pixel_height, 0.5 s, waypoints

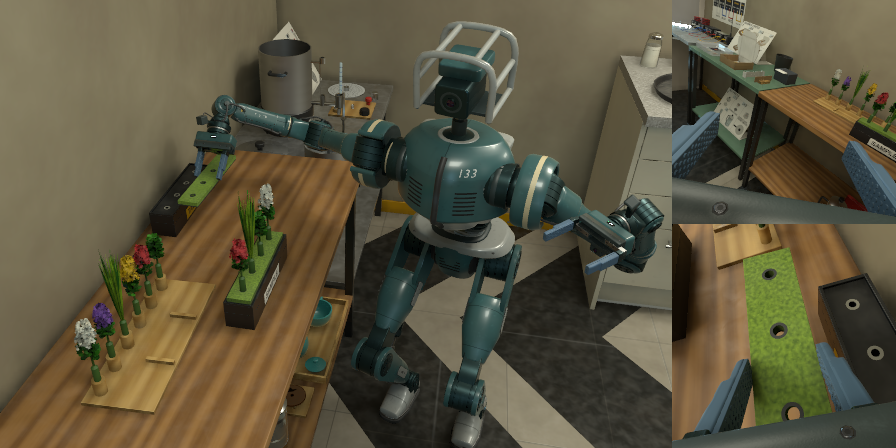R -365 936 1656, -17 68 -71, -97 1 24, 57. L 479 795 1090, -88 11 -46, -46 -4 88, 110. Base. Camera 1080, 0 56 83, 100 0 0

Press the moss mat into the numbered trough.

R202168146501496501487 L569250285 B500500500
